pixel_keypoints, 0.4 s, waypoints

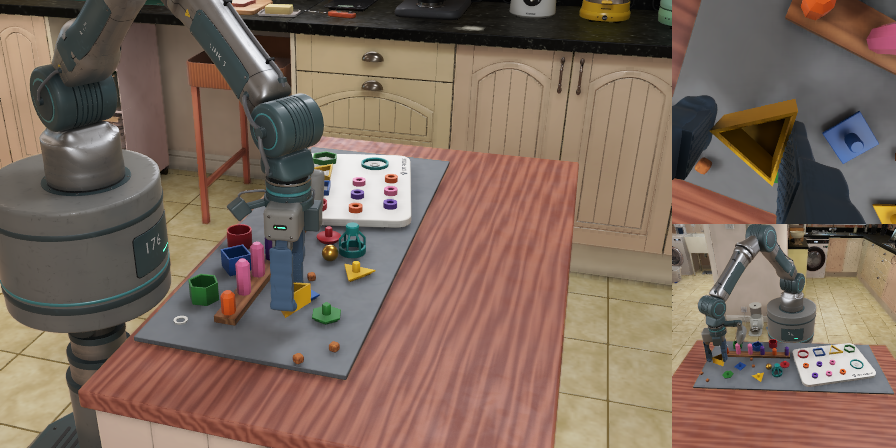R -66 91 1173, 0 90 44, 15 -43 89, 48. Base. Camera 669, 0 -90 -44

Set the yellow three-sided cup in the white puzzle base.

R462400601463515601464490593 B500500500
